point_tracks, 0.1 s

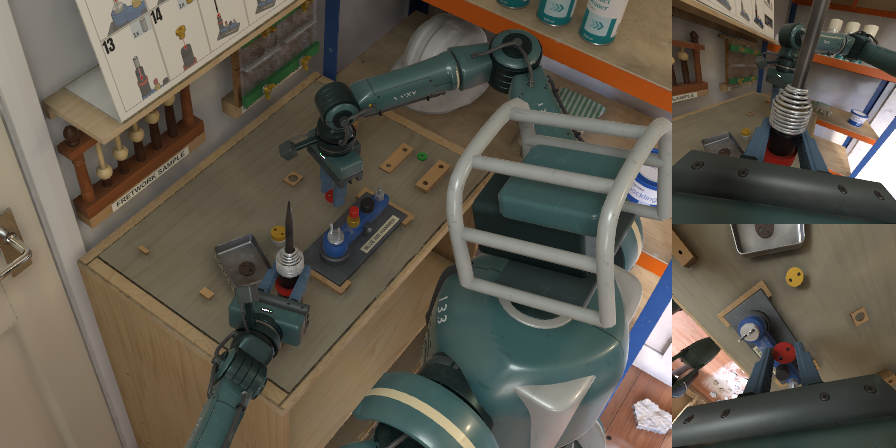R -6 -56 1483, -3 65 76, -54 -65 53, 30. L -69 72 1267, 30 -65 69, 95 26 -17, 35. Base. Camera 2101, 4 -65 -76
0: (334.0, 144.2, 1.391)
1: (339.2, 200.7, 1.469)
2: (324.5, 183.3, 1.496)
10: (262.1, 326.9, 1.184)
11: (307.0, 274.3, 1.262)
12: (273.9, 264.9, 1.272)
base: (0.000, 0.000, 0.000)

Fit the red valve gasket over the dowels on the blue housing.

0: (345.0, 156.5, 1.364)
1: (346.8, 212.9, 1.442)
2: (338.3, 196.3, 1.468)
10: (262.3, 326.6, 1.183)
11: (304.5, 273.0, 1.262)
12: (276.8, 265.1, 1.269)
